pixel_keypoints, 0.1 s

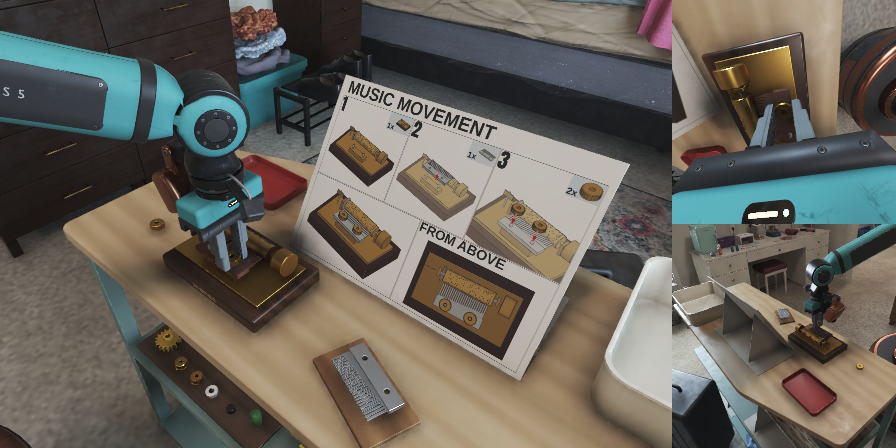R -153 46 685, -1 78 62, -61 49 -62, 23. Camera 1304, 1 -78 -62

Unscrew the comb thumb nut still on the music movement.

R383443500397538492394551509
